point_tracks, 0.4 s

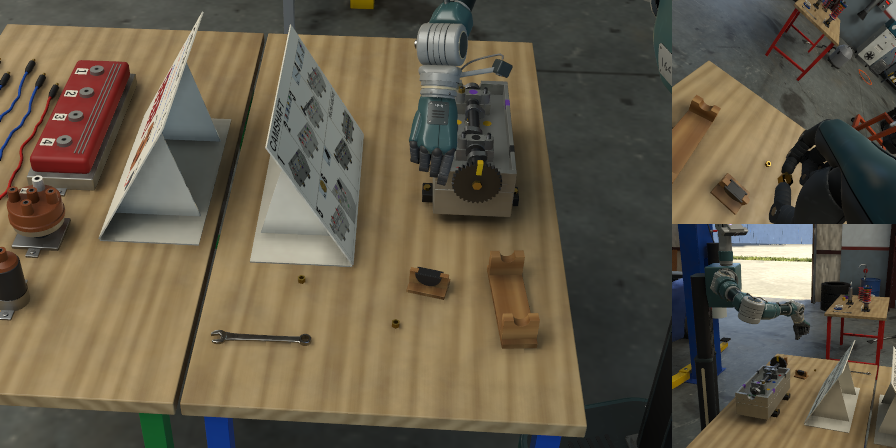R 177 -78 1776, 0 77 64, -12 64 -76, 2, tips 17 34 106, 18 59 108, 6 45 64, -10 42 58, -22 41 52. Base. Camera 1308, 0 -77 -64
0: (445.0, 117.5, 1.699)
1: (440.3, 172.6, 1.784)
2: (439.8, 180.6, 1.767)
3: (0.017, 0.034, 0.106)
4: (0.018, 0.059, 0.108)
5: (0.006, 0.045, 0.064)
6: (-0.010, 0.042, 0.058)
7: (-0.022, 0.041, 0.052)
base: (0.000, 0.000, 0.000)

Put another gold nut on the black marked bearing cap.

0: (444.7, 117.7, 1.698)
1: (439.9, 173.3, 1.783)
2: (439.5, 180.4, 1.768)
3: (0.017, 0.037, 0.105)
4: (0.019, 0.055, 0.106)
6: (-0.011, 0.042, 0.057)
7: (-0.021, 0.041, 0.052)
base: (-0.010, 0.017, -0.248)
